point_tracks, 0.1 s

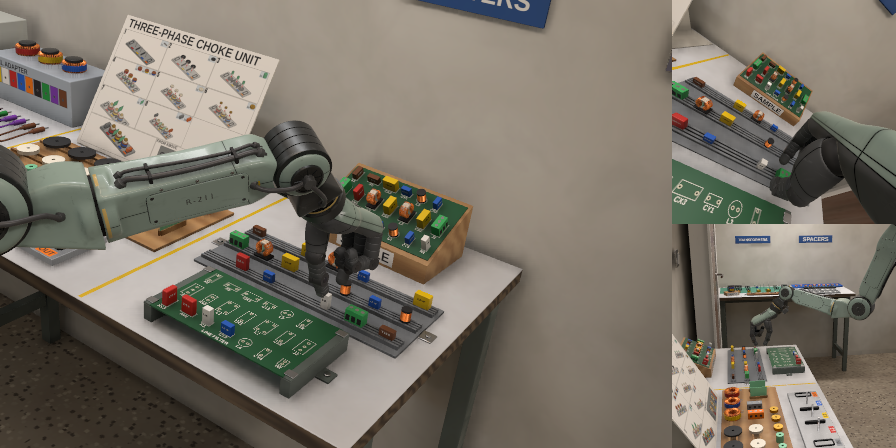R -4 81 1066, -10 88 47, 65 -30 70, 11, tips 20 34 149, 20 78 150, 8 52 90, -13 48 80. Base. Camera 628, 12 -89 -45
0: (340.6, 205.2, 1.010)
1: (325.1, 282.4, 1.055)
2: (339.3, 274.9, 1.077)
3: (0.020, 0.034, 0.149)
4: (0.020, 0.078, 0.150)
5: (0.008, 0.052, 0.090)
6: (-0.013, 0.048, 0.080)
base: (0.000, 0.000, 0.000)

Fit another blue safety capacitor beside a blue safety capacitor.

0: (367.0, 208.0, 1.038)
1: (351.3, 282.8, 1.084)
2: (364.6, 275.4, 1.106)
3: (0.020, 0.035, 0.149)
